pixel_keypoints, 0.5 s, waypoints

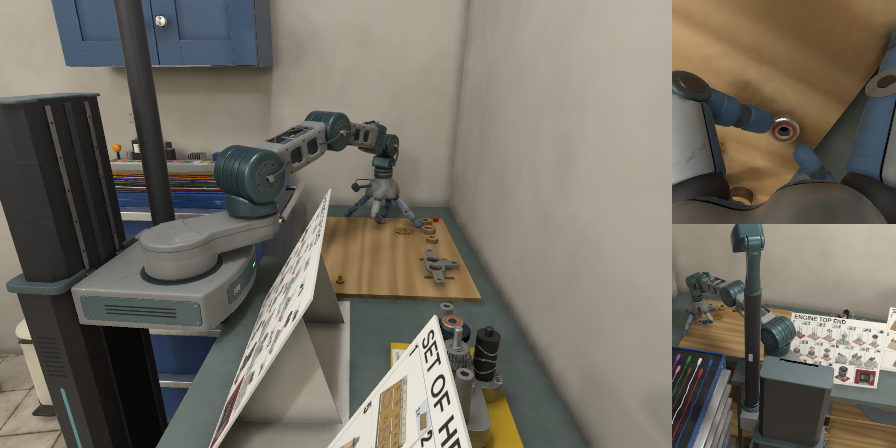R 151 -2 1352, 0 93 36, 41 -33 85, 35, tips 0 -27 128, 124 0 138, 0 27 127, -124 0 138. Base. Camera 1292, 0 -93 -36

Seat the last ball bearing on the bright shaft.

R545449502541504505546497499t500505500i500500500m500495500r500500499 B500500500
